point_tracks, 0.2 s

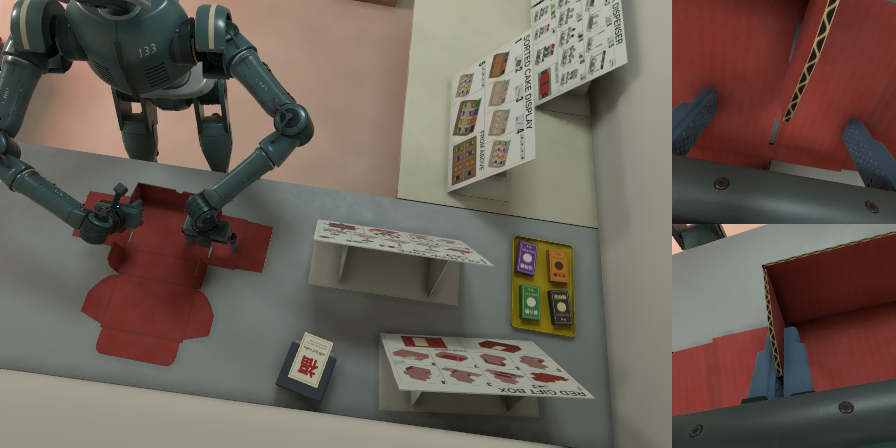R -554 -56 1345, 6 -32 94, 98 20 0, 3. L -340 54 1341, -9 42 90, 98 20 1, 110. Base. Camera 1313, 8 -35 -93
0: (113.6, 216.1, 1.232)
1: (131.0, 201.9, 1.345)
2: (139.1, 203.5, 1.345)
10: (205.4, 224.5, 1.233)
11: (234.9, 247.3, 1.342)
12: (188.9, 237.8, 1.341)
base: (0.000, 0.000, 0.000)

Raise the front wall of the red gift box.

0: (114.2, 219.4, 1.240)
1: (130.8, 205.4, 1.353)
2: (139.6, 207.2, 1.354)
10: (209.0, 218.5, 1.253)
11: (235.9, 247.5, 1.352)
12: (190.3, 238.1, 1.352)
